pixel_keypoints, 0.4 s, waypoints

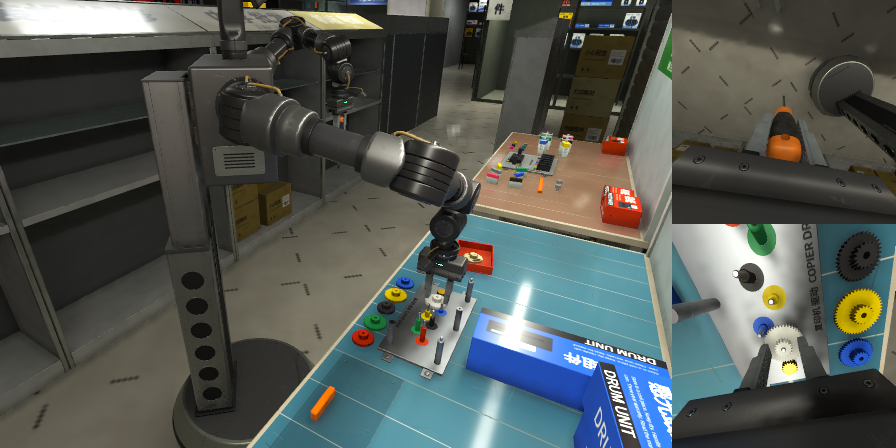R 261 184 1039, -1 89 45, -86 -24 45, 38. L 14 -354 1528, -2 89 45, -53 37 -76, 33. Base. Camera 661, 2 -89 -45

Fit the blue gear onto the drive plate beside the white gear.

R605515486609582487588571487 L503311499501360507504358492 B500500500
